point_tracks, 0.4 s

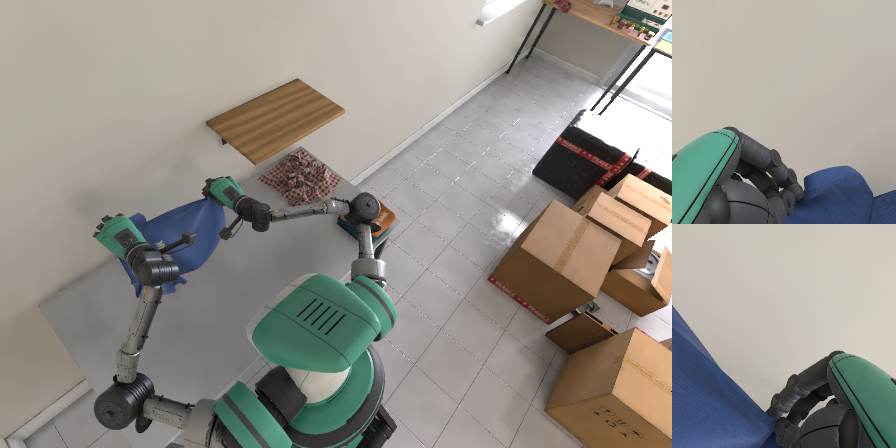R -388 -89 1075, -62 2 78, -47 -81 -36, 0, tips 13 49 120, 25 55 125, 4 58 126, -13 50 122, -28 52 109. L -542 14 874, -62 1 78, 46 82 35, 0, tips 17 -53 119, 25 -55 125, 4 -55 124, -13 -51 122, -27 -52 109. Base. Camera 1225, 11 -58 -80
0: (224.1, 190.5, 0.980)
1: (211.6, 196.8, 1.078)
2: (207.7, 191.4, 1.071)
3: (0.013, 0.049, 0.120)
4: (0.025, 0.055, 0.125)
5: (0.004, 0.058, 0.126)
6: (-0.013, 0.050, 0.122)
7: (-0.028, 0.052, 0.109)
10: (126.5, 228.6, 0.780)
11: (122.0, 231.7, 0.877)
12: (116.6, 225.3, 0.870)
13: (0.017, -0.053, 0.119)
14: (0.025, -0.055, 0.125)
15: (0.004, -0.055, 0.124)
16: (-0.013, -0.051, 0.122)
17: (-0.027, -0.052, 0.109)
base: (0.000, 0.000, 0.000)

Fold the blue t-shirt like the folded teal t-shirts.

0: (212.8, 180.0, 0.990)
1: (197.7, 188.4, 1.080)
2: (193.3, 183.2, 1.071)
3: (0.019, 0.071, 0.108)
4: (0.020, 0.037, 0.117)
5: (0.005, 0.047, 0.120)
10: (117.8, 224.1, 0.775)
11: (110.9, 228.6, 0.868)
12: (104.9, 222.4, 0.860)
13: (0.020, -0.070, 0.109)
14: (0.020, -0.038, 0.117)
15: (0.004, -0.047, 0.121)
